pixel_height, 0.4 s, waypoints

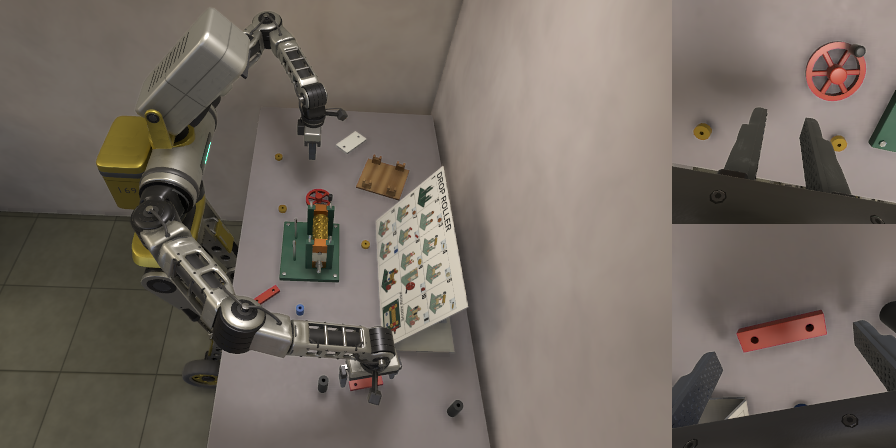R 142 1113 365, 0 100 0, -98 0 -19, 110. L -12 1014 1021, 0 100 0, 0 0 -100, 29. Base. Camera 1166, 5 80 59, 100 -6 0

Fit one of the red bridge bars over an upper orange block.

R365381014500499500501 L312150152
